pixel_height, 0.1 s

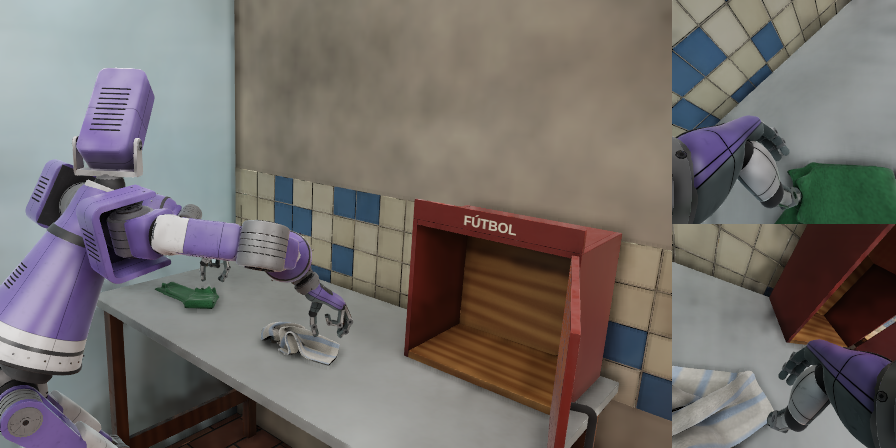R 1 612 1354, -2 100 0, 99 2 15, 47, tips 15 15 125, 23 78 125, 6 78 125, -10 40 66. L -391 631 1797, -14 99 -10, -80 -17 -58, 48, tips 15 -15 124, 24 -79 125, 6 -79 125, -10 -40 66. Base. Camera 695, 1 23 97, 100 -3 0

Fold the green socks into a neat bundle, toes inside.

R327330083500500500499t500500500m500500500r500500500 L212278059500500500499t500499500i500501500m500501500r500500500
